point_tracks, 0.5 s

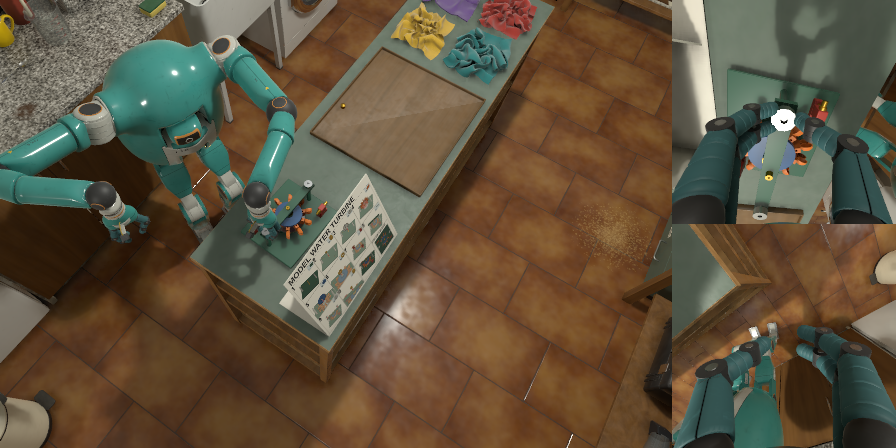R -604 27 1455, -2 43 90, -90 39 -20, 28, tips 0 -23 145, 12 22 147, -12 22 147. L -220 22 1523, -2 42 90, -89 -42 17, 17, tips 0 19 145, 12 -14 146, -12 -15 147. Base. Camera 1520, 2 -42 -91
0: (117.7, 214.3, 1.346)
1: (141.2, 228.9, 1.459)
2: (125.3, 235.3, 1.450)
3: (0.000, -0.023, 0.145)
4: (0.012, 0.022, 0.147)
5: (-0.012, 0.022, 0.147)
10: (260.3, 213.1, 1.414)
11: (259.7, 227.6, 1.526)
12: (269.8, 232.6, 1.519)
13: (0.000, 0.019, 0.145)
14: (0.012, -0.014, 0.146)
15: (-0.012, -0.015, 0.147)
base: (0.000, 0.000, 0.000)

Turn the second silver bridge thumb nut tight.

0: (117.7, 214.2, 1.346)
1: (141.2, 228.8, 1.459)
2: (125.3, 235.1, 1.450)
4: (0.012, 0.023, 0.147)
10: (260.1, 211.9, 1.408)
11: (258.3, 226.0, 1.520)
12: (270.6, 232.2, 1.512)
13: (0.000, 0.024, 0.145)
14: (0.012, -0.019, 0.147)
15: (-0.012, -0.020, 0.147)
